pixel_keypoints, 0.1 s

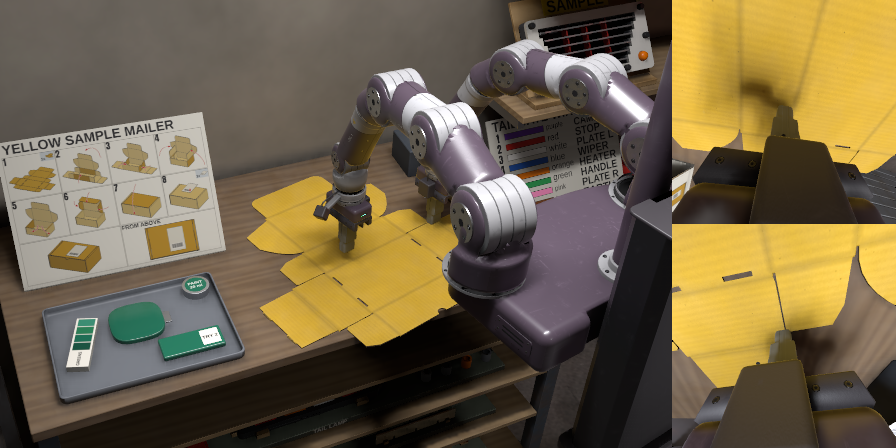R 223 -16 2017, -4 80 61, -63 -49 60, 0. L 23 45 1890, -3 80 60, 63 47 -61, 0. Base. Camera 2050, 3 -80 -60

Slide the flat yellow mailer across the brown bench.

R607432496605501495599495496 L512461500 B500500500
